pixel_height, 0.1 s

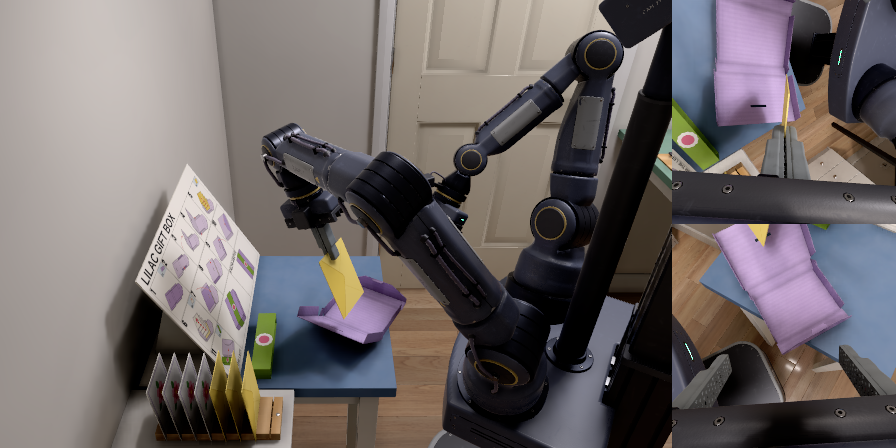R 190 738 999, -46 83 -33, -59 0 81, 110. L 0 653 871, 37 91 -20, 81 -42 -41, 0. Base. Camera 880, 1 56 83, 100 -1 0

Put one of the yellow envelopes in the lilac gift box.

R417249141 L346251193496504491499 B500500500
